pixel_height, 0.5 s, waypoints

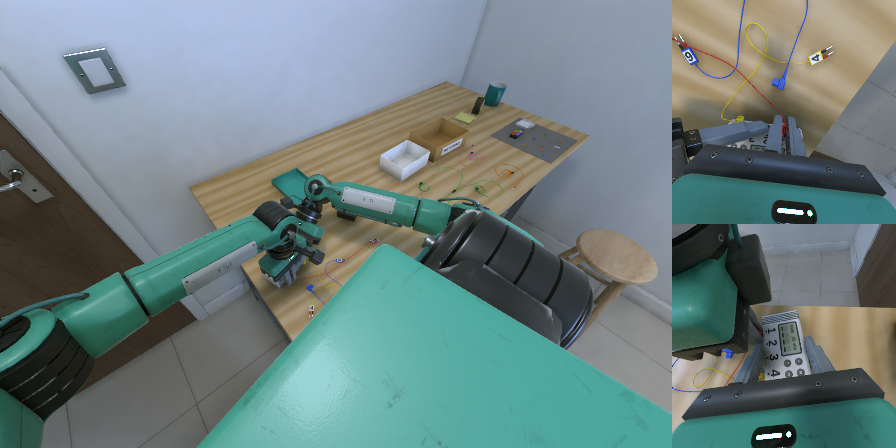R -133 614 413, -44 64 -63, -81 1 58, 60. L -118 617 360, 1 100 -2, -58 -1 -81, 7. Camera 642, 0 75 66, 100 0 0

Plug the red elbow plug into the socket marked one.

R286259027499500500490 L288277025501500502493
